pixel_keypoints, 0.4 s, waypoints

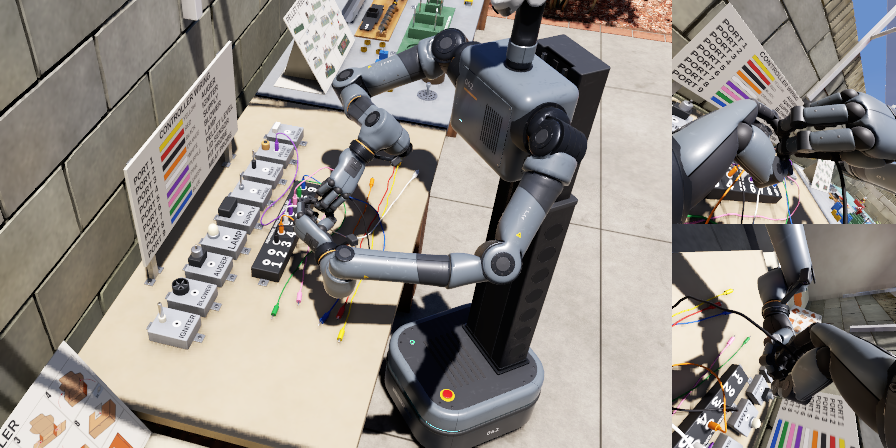R -27 -56 1747, -63 47 62, -22 65 -72, 25, tips 17 26 123, 25 67 124, 6 67 124, -13 40 66. L -42 -52 1766, 22 -67 71, 94 33 2, 0, tips 16 -34 107, 25 -55 109, 6 -45 64, -14 -43 56. Base. Camera 1361, 3 -75 -66

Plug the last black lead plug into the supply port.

R520426500489457498486470502t500504500i500495500m500494500r500500500 Lt503490495i499510494m500500501r500500500 B500500500
